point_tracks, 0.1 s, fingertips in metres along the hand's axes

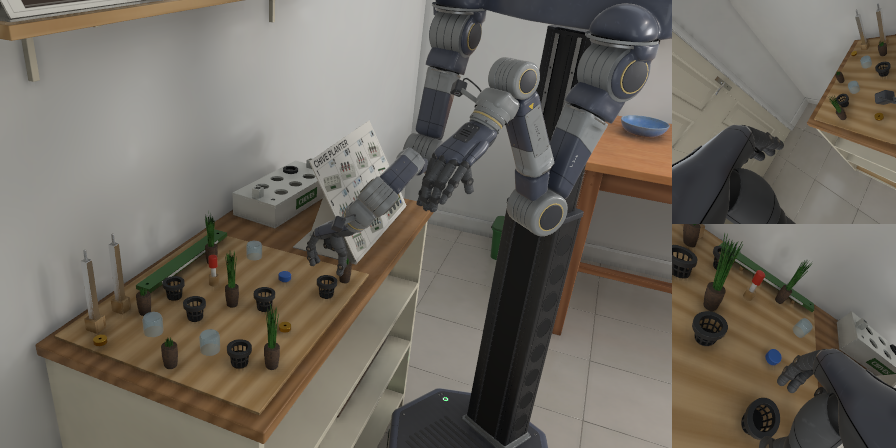R -21 97 1465, -6 89 45, -79 -31 52, 58, tips 15 10 125, 24 83 126, 6 83 125, -10 40 66, -21 39 60. L 204 -54 1141, -5 89 45, 81 -23 54, 96, tips 15 12 123, 21 -106 124, 4 -106 125, -13 -107 122, -28 -104 102. Base. Camera 835, 5 -89 -45
0: (328.8, 218.3, 1.412)
1: (339.4, 269.6, 1.445)
2: (313.3, 258.2, 1.486)
3 thumb: (0.015, 0.010, 0.125)
4 index: (0.024, 0.083, 0.126)
5 middle: (0.006, 0.083, 0.125)
6 ring: (-0.010, 0.040, 0.066)
7 little: (-0.021, 0.039, 0.060)
10: (454.8, 130.9, 1.088)
11: (467.8, 187.3, 1.173)
12: (422.8, 199.9, 1.110)
13 thumb: (0.015, 0.012, 0.123)
14 index: (0.021, -0.106, 0.124)
15 middle: (0.004, -0.106, 0.125)
16 ring: (-0.013, -0.107, 0.122)
17 little: (-0.028, -0.104, 0.102)
base: (0.000, 0.000, 0.000)

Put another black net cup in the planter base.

0: (329.3, 222.3, 1.417)
1: (339.8, 273.3, 1.450)
2: (313.9, 261.8, 1.491)
10: (454.8, 131.0, 1.087)
11: (467.9, 187.4, 1.172)
12: (422.9, 200.1, 1.110)
